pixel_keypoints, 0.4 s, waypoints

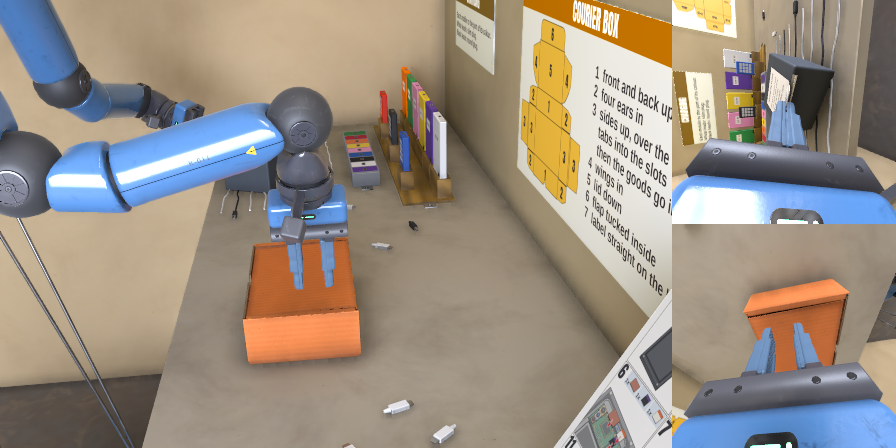R -29 67 962, 5 83 56, -100 8 -2, 28. L -250 -179 1628, 88 45 -16, -32 80 51, 0. Base. Camera 557, -6 -92 -40

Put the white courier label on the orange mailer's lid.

R470459500 L340307484384350485387334483 B500500500
